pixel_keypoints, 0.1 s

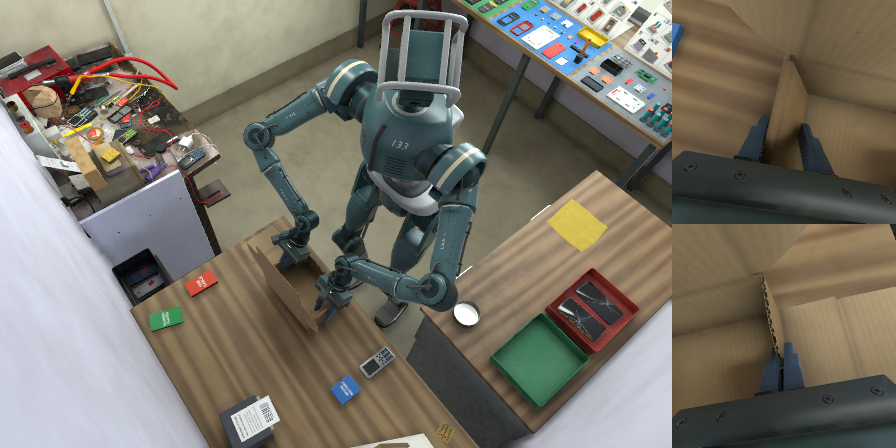R -181 144 1633, -44 73 53, -64 -66 39, 2. L -41 278 1537, -36 76 53, -65 -62 44, 38. Base. Camera 1503, 2 -52 -86

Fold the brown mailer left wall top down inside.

R459526504446566505444562503 L499592504482626502492641503 B500500500
